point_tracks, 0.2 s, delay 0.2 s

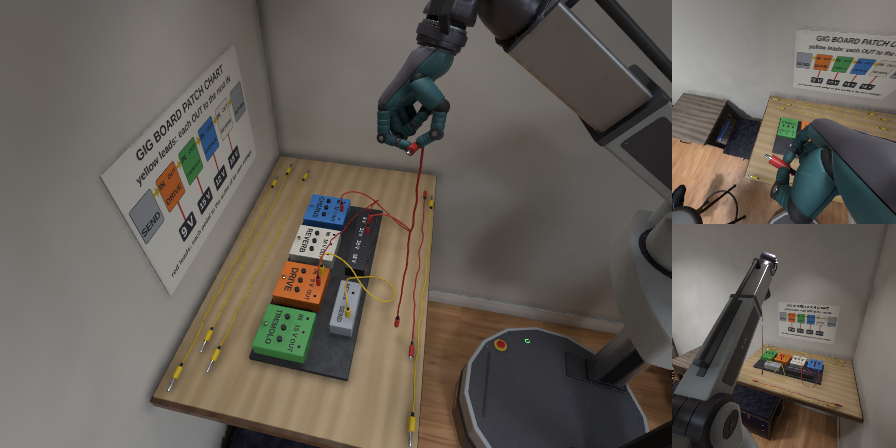R 114 -99 538, 27 96 12, -80 15 59, 0, tips 18 38 103, 19 59 104, 7 33 70, -8 28 64, -17 31 56. Base. Camera 902, -1 -69 -72
0: (395.4, 65.3, 0.524)
1: (423.6, 149.8, 0.532)
2: (410.4, 153.5, 0.544)
3: (0.018, 0.038, 0.103)
4: (0.019, 0.059, 0.104)
5: (0.007, 0.033, 0.070)
6: (-0.008, 0.028, 0.064)
7: (-0.017, 0.031, 0.056)
base: (0.000, 0.000, 0.000)

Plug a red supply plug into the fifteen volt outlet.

0: (395.4, 65.2, 0.524)
1: (423.6, 149.7, 0.532)
2: (410.4, 153.4, 0.544)
3: (0.019, 0.045, 0.099)
4: (0.020, 0.053, 0.101)
6: (-0.008, 0.029, 0.063)
7: (-0.016, 0.031, 0.057)
